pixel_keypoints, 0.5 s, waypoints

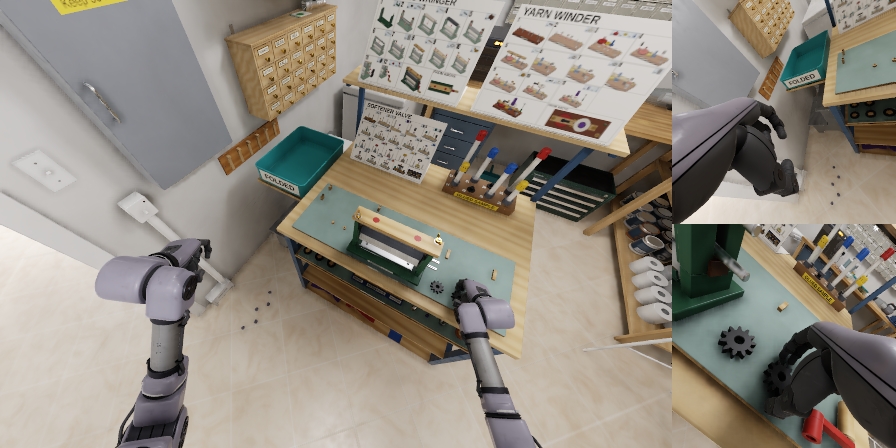R 451 268 818, 0 57 82, 38 -76 53, 61, tips 15 9 125, 24 84 125, 5 85 125, -11 40 66, -27 38 60. L -356 112 607, -3 54 84, 14 84 -53, 17, tips 16 -24 108, 23 -69 110, 5 -44 74, -11 -40 66, -27 -38 60. Base. Head 0 55. Camera 852, 0 -57 -82

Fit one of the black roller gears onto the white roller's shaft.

R638591500620620506622596495t500507500i500490500m500490500r500500499l500500500 L344530500367573497370549504t500500500i500499500m500500500r500500499l500500500 B500500500
